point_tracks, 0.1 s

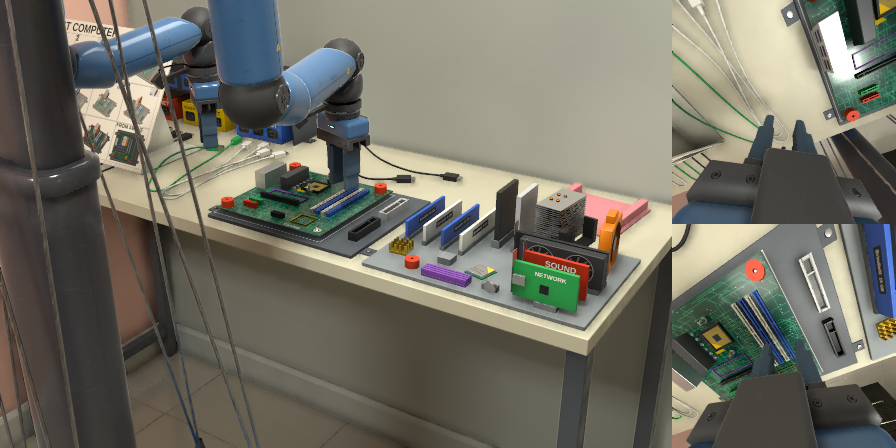R 15 -82 1600, 2 91 42, 61 32 -73, 32. L -254 -169 1734, 2 91 41, 28 39 -88, 29. Base. Camera 1489, -3 -91 -42
0: (341.6, 115.9, 1.550)
1: (334.5, 174.4, 1.619)
2: (351.8, 182.4, 1.582)
10: (202.8, 79.3, 1.685)
11: (209.9, 141.9, 1.713)
12: (206.1, 134.4, 1.756)
base: (0.000, 0.000, 0.000)

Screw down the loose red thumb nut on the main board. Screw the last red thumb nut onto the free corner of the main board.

0: (358.1, 127.0, 1.499)
1: (347.5, 188.3, 1.563)
2: (371.3, 194.3, 1.535)
10: (215.3, 79.9, 1.691)
11: (227.5, 141.3, 1.724)
12: (212.9, 135.8, 1.757)
